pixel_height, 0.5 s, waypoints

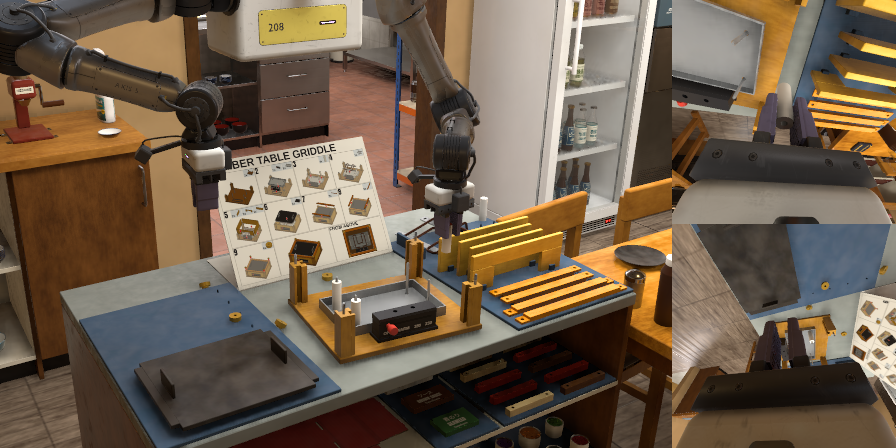R -231 513 1340, 0 100 -1, -42 1 91, 13. L 238 676 1597, 0 100 1, 86 0 51, 19. Base. Camera 846, 0 38 92, 100 0 0

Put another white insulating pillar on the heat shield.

R204200334 L431250158499500500481
